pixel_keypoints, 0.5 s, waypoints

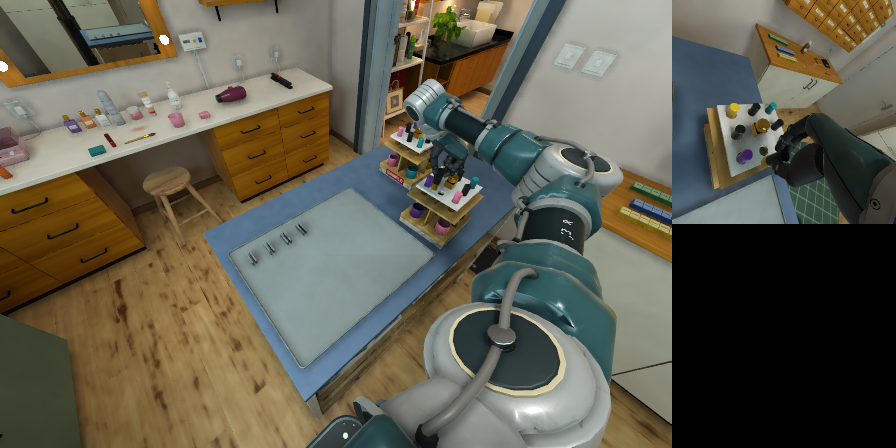R 302 -152 725, -2 65 76, 100 7 -3, 12, tips 15 32 124, 23 59 125, 7 60 125, -11 43 56, -22 42 51. Base. Head -39 48. Camera 713, 1 -65 -76

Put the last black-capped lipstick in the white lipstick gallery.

R627368521608424519615424518t499517494i499493497m499490496r500500500l501499501 B500500500
